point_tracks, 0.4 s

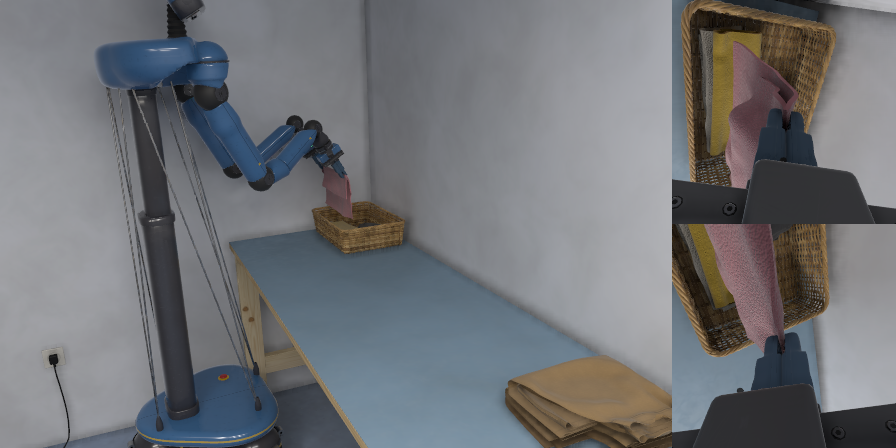R 26 -203 2410, 52 75 41, 77 -62 14, 4. L -61 -261 2629, 52 75 41, 78 -61 15, 5. Base. Camera 788, -5 -96 -28
0: (325.9, 149.5, 2.360)
1: (339.2, 174.9, 2.408)
2: (343.8, 171.3, 2.412)
10: (306.7, 142.4, 2.579)
11: (323.4, 162.6, 2.631)
12: (319.1, 165.9, 2.627)
base: (0.000, 0.000, 0.000)

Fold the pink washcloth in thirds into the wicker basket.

0: (325.5, 149.3, 2.360)
1: (339.2, 174.4, 2.408)
2: (343.0, 171.4, 2.411)
10: (306.5, 142.2, 2.579)
11: (322.7, 162.7, 2.629)
12: (319.2, 165.4, 2.626)
